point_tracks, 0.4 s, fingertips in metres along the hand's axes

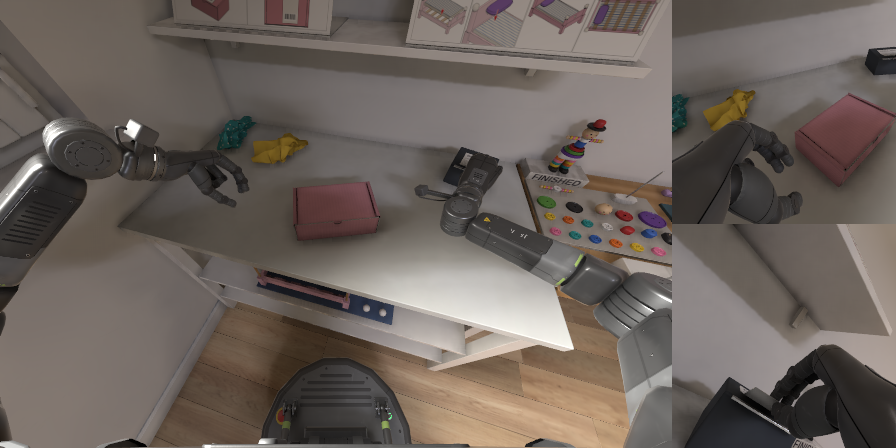R 390 -158 641, 48 -23 85, 30 -86 -40, 0, tips 15 41 123, 23 52 125, 6 52 125, -10 43 56, -22 42 51. L -215 -64 485, 48 63 61, -25 77 -59, 29, tips 15 -25 124, 24 -69 125, 6 -69 126, -10 -40 66, -21 -39 60. Base. Head 0 46. Camera 514, 0 -61 -79
0: (474.0, 168.4, 0.540)
1: (470.3, 170.7, 0.645)
2: (474.1, 164.0, 0.637)
3 thumb: (0.015, 0.041, 0.123)
4 index: (0.023, 0.052, 0.125)
5 middle: (0.006, 0.052, 0.125)
6 ring: (-0.010, 0.043, 0.056)
7 little: (-0.022, 0.042, 0.051)
10: (185.4, 146.5, 0.412)
11: (228.8, 201.3, 0.470)
12: (240.7, 185.4, 0.499)
13 thumb: (0.015, -0.025, 0.124)
14 index: (0.024, -0.069, 0.125)
15 middle: (0.006, -0.069, 0.126)
16 ring: (-0.010, -0.040, 0.066)
17 little: (-0.021, -0.039, 0.060)
base: (0.000, 0.000, 0.000)
head: (-0.001, 0.798)

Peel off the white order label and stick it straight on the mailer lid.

0: (485.7, 142.4, 0.476)
1: (478.2, 149.4, 0.583)
2: (482.4, 141.5, 0.575)
3 thumb: (0.017, 0.054, 0.118)
4 index: (0.021, 0.044, 0.122)
5 middle: (0.006, 0.044, 0.121)
6 ring: (-0.011, 0.043, 0.056)
10: (188.1, 145.7, 0.413)
11: (230.2, 201.0, 0.472)
12: (242.4, 185.1, 0.501)
13 thumb: (0.015, -0.024, 0.125)
14 index: (0.024, -0.069, 0.126)
15 middle: (0.006, -0.070, 0.126)
